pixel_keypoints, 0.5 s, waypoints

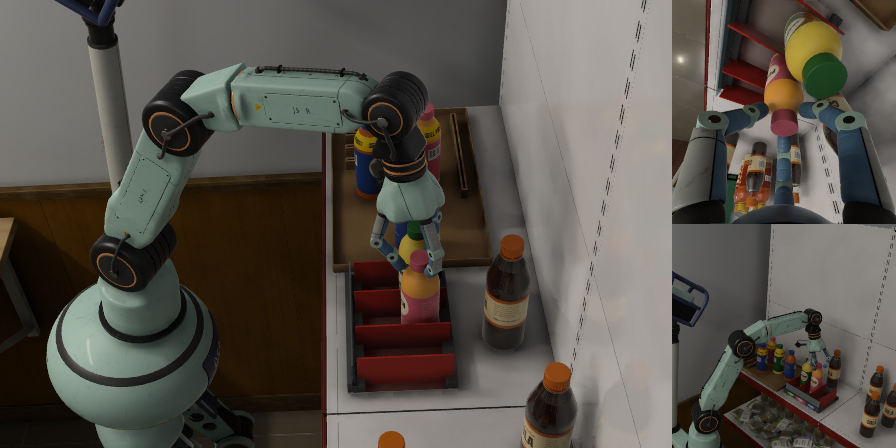R 123 52 1397, 17 83 53, 98 -11 -15, 40, tips 0 -29 146, 24 14 147, -24 14 146. Base. Camera 1199, -6 -71 -70

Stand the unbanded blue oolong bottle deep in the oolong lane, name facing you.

R571427488560537489604529488t500498500i503501500m498501500 B500500500
